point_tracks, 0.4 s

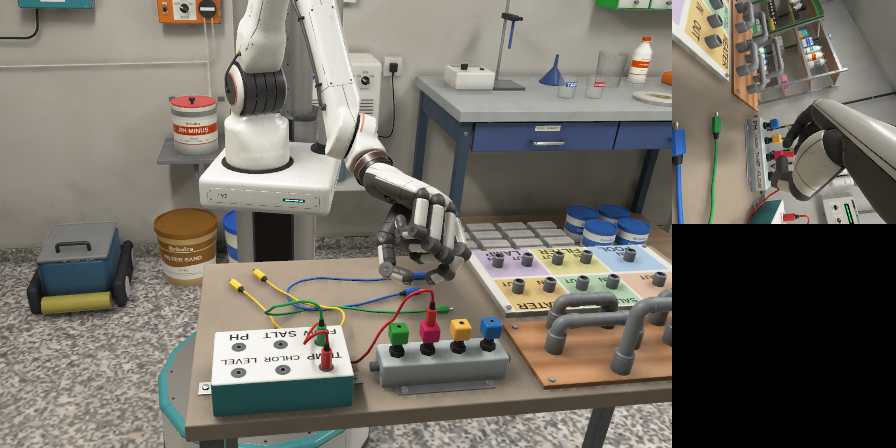R 121 90 852, -11 94 -32, 86 -7 -51, 6, tips 25 47 155, 25 87 156, 9 61 105, -14 57 94, -30 55 84. Base. Camera 547, 3 -90 -43
0: (422.1, 208.1, 0.891)
1: (408.7, 284.3, 0.859)
2: (425.2, 284.0, 0.846)
3: (0.025, 0.047, 0.155)
4: (0.025, 0.087, 0.156)
5: (0.009, 0.061, 0.105)
6: (-0.014, 0.057, 0.094)
7: (-0.030, 0.055, 0.084)
base: (0.000, 0.000, 0.000)

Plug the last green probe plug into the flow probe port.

0: (419.0, 206.5, 0.883)
1: (406.4, 284.9, 0.879)
2: (420.6, 285.9, 0.861)
4: (0.025, 0.086, 0.156)
5: (0.009, 0.062, 0.105)
6: (-0.014, 0.058, 0.093)
